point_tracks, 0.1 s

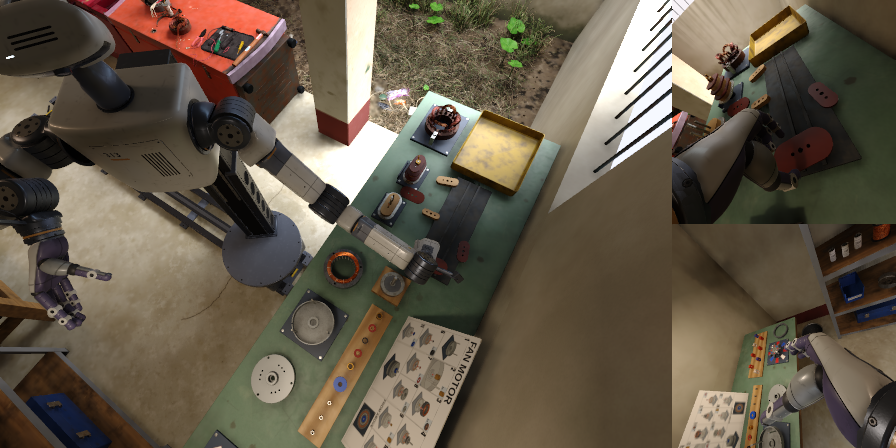R -486 148 600, 79 58 19, -60 80 5, 96, tips 15 -12 123, 21 106 124, 4 106 125, -13 107 122, -28 104 102. L 317 123 1057, 14 43 89, -40 85 -35, 36, tips 15 -11 123, 15 -81 121, 6 -44 73, -10 -40 65, -21 -39 59. Base. Camera 1082, -5 -38 -92
0: (26.6, 264.6, 0.577)
1: (103.2, 275.4, 0.597)
2: (70.1, 322.0, 0.603)
3: (0.015, -0.012, 0.123)
4: (0.021, 0.106, 0.124)
5: (0.004, 0.106, 0.125)
6: (-0.013, 0.107, 0.122)
7: (-0.028, 0.104, 0.102)
10: (432.0, 245.7, 0.950)
11: (424.6, 265.9, 1.047)
12: (429.3, 251.4, 1.067)
13: (0.015, -0.011, 0.123)
14: (0.015, -0.081, 0.121)
15: (0.006, -0.044, 0.073)
16: (-0.010, -0.040, 0.065)
17: (-0.021, -0.039, 0.059)
base: (0.000, 0.000, 0.000)

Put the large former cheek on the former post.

10: (431.5, 246.3, 0.956)
11: (423.9, 267.2, 1.052)
12: (429.2, 251.1, 1.074)
13: (0.013, -0.007, 0.119)
14: (0.015, -0.087, 0.121)
15: (0.006, -0.044, 0.075)
16: (-0.010, -0.040, 0.067)
17: (-0.021, -0.039, 0.060)
